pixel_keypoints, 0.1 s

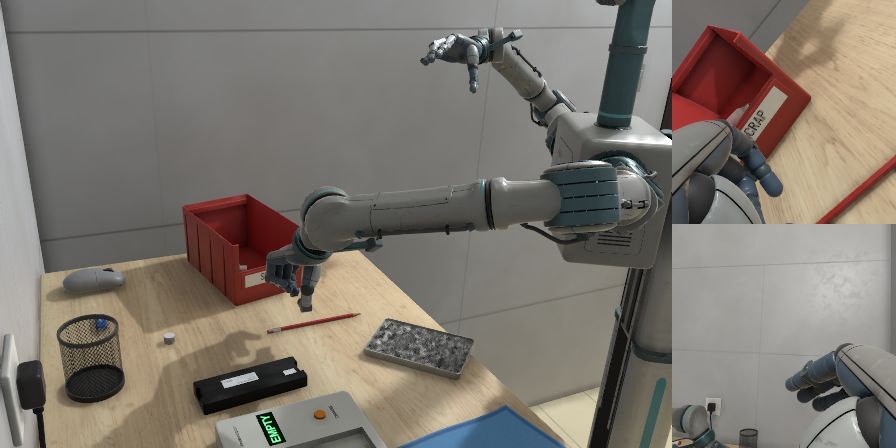R 250 -322 1315, -22 81 -55, -77 -49 -41, 93, tips 15 -10 122, 21 103 119, 4 105 123, -13 105 119, -28 101 98. L -69 135 1059, -16 94 31, 41 35 -84, 8, tips 17 -28 104, 18 -67 105, 6 -36 87, -9 -31 79, -18 -32 70. Camera 576, 3 -93 -38

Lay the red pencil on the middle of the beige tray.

R623217500 L468534510461635512456625508t500500500i499500500m500500499r500500500l501500500
